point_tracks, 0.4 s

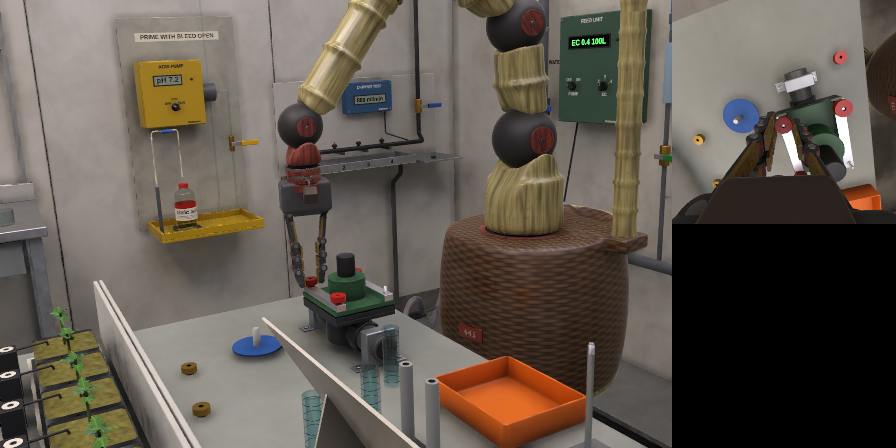R -49 93 1289, 5 97 23, 98 -10 20, 25. Camera 513, -5 -97 -23
0: (305.1, 210.2, 1.261)
1: (297.5, 273.4, 1.284)
2: (320.8, 270.7, 1.293)

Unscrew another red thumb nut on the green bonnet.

0: (304.0, 210.1, 1.261)
1: (305.1, 274.7, 1.272)
2: (312.1, 269.1, 1.304)
